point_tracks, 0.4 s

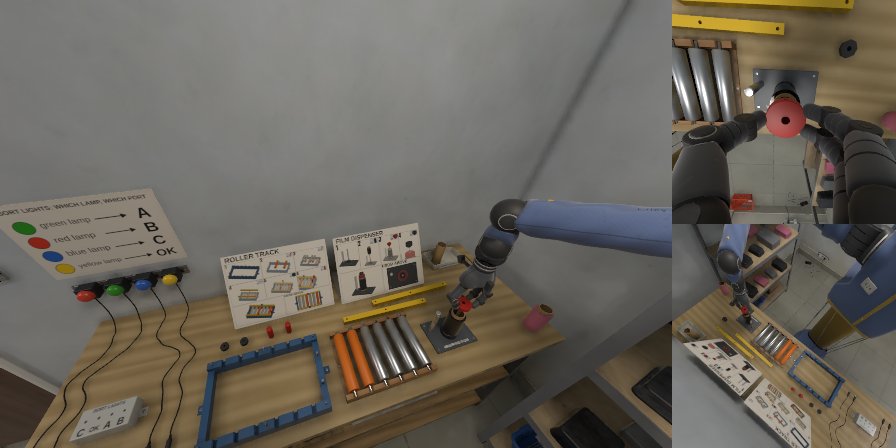R 444 272 778, 0 81 59, 97 -15 20, 43, tips 0 -33 176, 15 33 177, -15 32 177. Base. Camera 881, -1 -81 -58
0: (475.4, 278.4, 0.707)
1: (455.0, 303.5, 0.771)
2: (470.5, 299.3, 0.784)
3: (0.000, -0.033, 0.176)
4: (0.015, 0.033, 0.177)
5: (-0.015, 0.032, 0.177)
base: (0.000, 0.000, 0.000)

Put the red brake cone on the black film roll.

0: (471.3, 286.0, 0.729)
1: (453.5, 309.2, 0.795)
2: (465.2, 306.1, 0.805)
3: (0.000, -0.006, 0.166)
4: (0.015, 0.010, 0.171)
5: (-0.015, 0.010, 0.171)
